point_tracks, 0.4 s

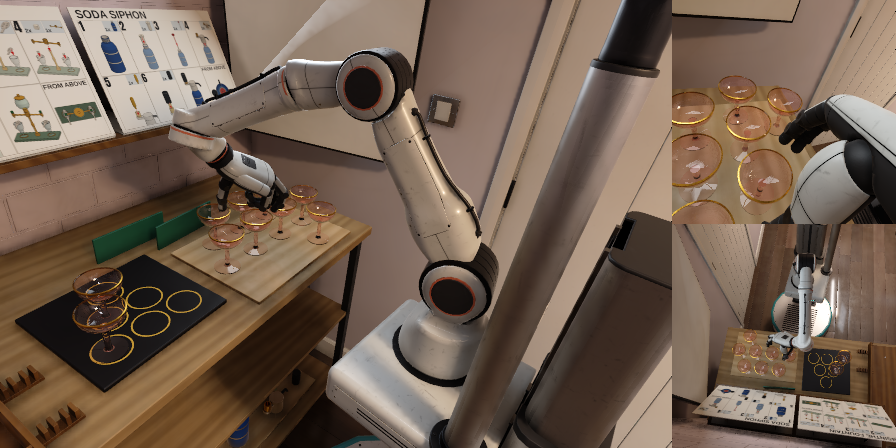R -231 -52 1100, -22 65 73, 94 -6 34, 112, tips 21 0 177, 34 134 179, 9 133 178, -14 57 94, -30 56 84. Base. Camera 699, 11 -86 -50
0: (251.3, 169.6, 1.013)
1: (222.2, 204.3, 1.078)
2: (272.7, 202.2, 1.122)
3: (0.021, 0.000, 0.177)
4: (0.034, 0.134, 0.179)
5: (0.009, 0.133, 0.178)
6: (-0.014, 0.057, 0.094)
7: (-0.030, 0.056, 0.084)
base: (0.000, 0.000, 0.000)

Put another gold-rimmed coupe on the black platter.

0: (259.7, 173.9, 1.042)
1: (231.4, 207.0, 1.110)
2: (280.4, 205.1, 1.151)
3: (0.022, 0.000, 0.177)
